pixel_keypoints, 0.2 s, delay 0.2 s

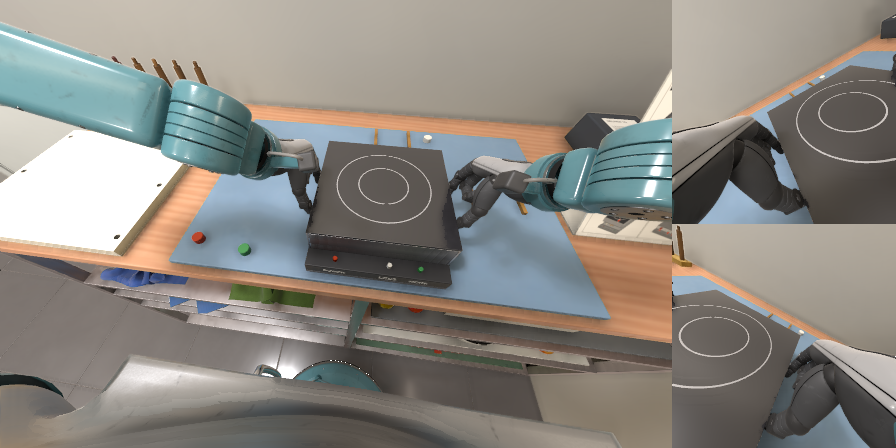R 207 -31 401, -29 51 81, 16 -81 57, 39, tips 10 11 124, 13 87 125, 7 44 73. L -40 -60 419, 28 58 76, -13 81 -57, 39, tips 11 -10 124, 13 -85 125, 6 -44 73. Base. Camera 391, 0 -57 -82

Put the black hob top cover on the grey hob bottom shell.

R695397479630496477624453489t505494501i502502501m500500501 L435361491463468487471429497t504505500i502497500m500500502 B500500500
